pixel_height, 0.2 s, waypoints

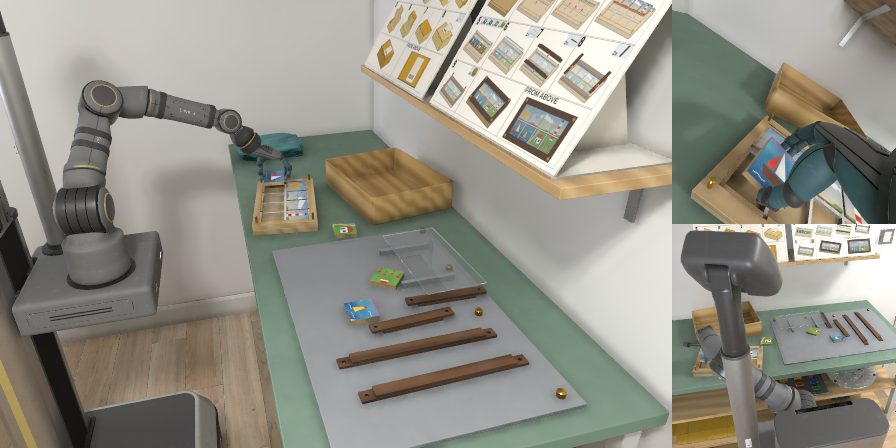R -200 561 1423, -1 98 20, 100 0 6, 53, tips 13 7 104, 18 73 105, 3 73 105. Base. Camera 631, -1 45 89, 100 3 0

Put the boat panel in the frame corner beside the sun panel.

R273178056501497500485t501514499i500492500m500494499 B500500500
